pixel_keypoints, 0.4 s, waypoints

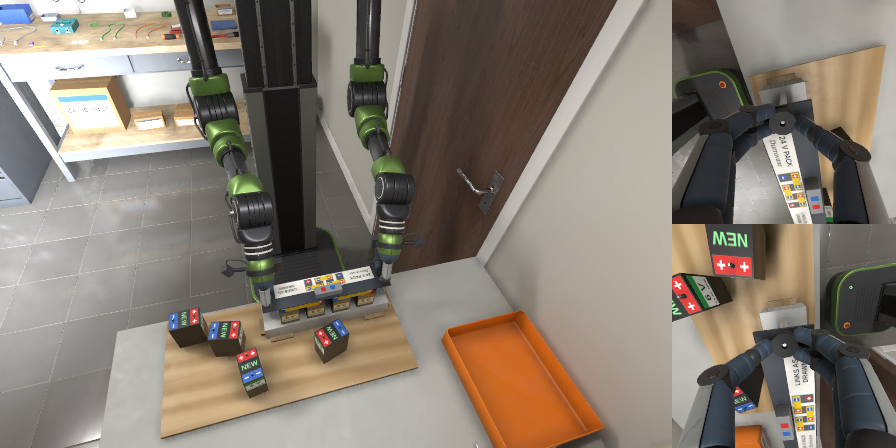R -169 173 842, -5 68 74, -22 -73 65, 20, tips 0 -20 145, 12 19 146, -12 16 145. L 122 123 907, -4 68 73, -4 73 -68, 20, tips 0 19 145, 12 -18 146, -12 -18 146. Base. Camera 901, 4 -68 -73

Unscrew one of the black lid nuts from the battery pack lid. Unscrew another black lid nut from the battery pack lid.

R423558492426614489432589498t500495500i500505500m500506500 L552521493542575492549555496t500505500i500494500m500495500 B500500500
